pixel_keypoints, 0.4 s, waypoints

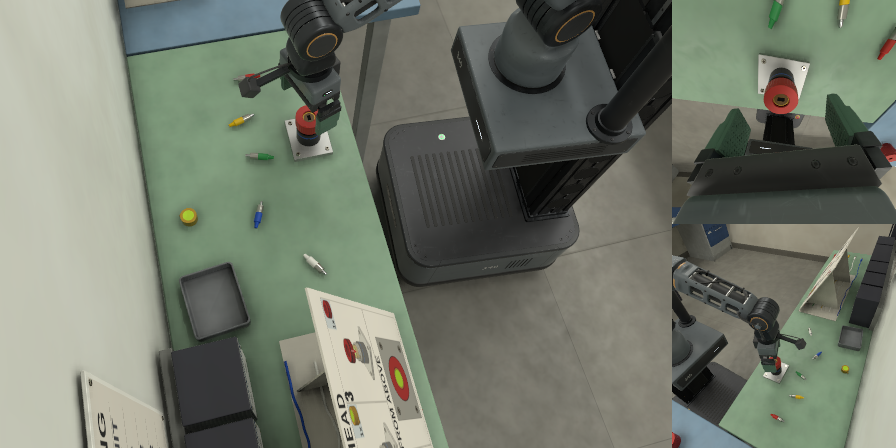R -46 -204 1053, -6 38 92, -56 -77 29, 94. Camera 1009, 5 -38 -92

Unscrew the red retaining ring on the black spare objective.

R473279540485366540460316531
